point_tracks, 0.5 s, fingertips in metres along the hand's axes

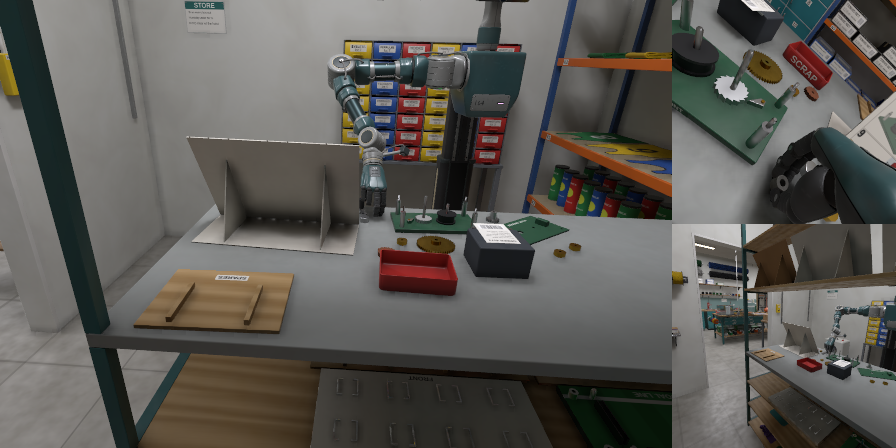R 127 -41 1227, -2 92 39, 3 39 -92, 9, tips 15 34 124, 24 58 125, 6 59 126, -9 41 62, -21 40 56. Base. Camera 455, 2 -92 -39
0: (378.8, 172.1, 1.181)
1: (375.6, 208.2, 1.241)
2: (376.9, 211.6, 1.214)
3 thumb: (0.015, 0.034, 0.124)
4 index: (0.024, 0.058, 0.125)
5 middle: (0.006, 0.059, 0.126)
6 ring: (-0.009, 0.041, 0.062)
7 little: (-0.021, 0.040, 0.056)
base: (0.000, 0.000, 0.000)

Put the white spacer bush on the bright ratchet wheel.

0: (380.2, 156.7, 1.163)
1: (377.1, 194.5, 1.218)
2: (377.9, 196.7, 1.200)
3 thumb: (0.016, 0.044, 0.121)
4 index: (0.023, 0.053, 0.123)
5 middle: (0.006, 0.054, 0.123)
6 ring: (-0.010, 0.041, 0.057)
7 little: (-0.021, 0.041, 0.052)
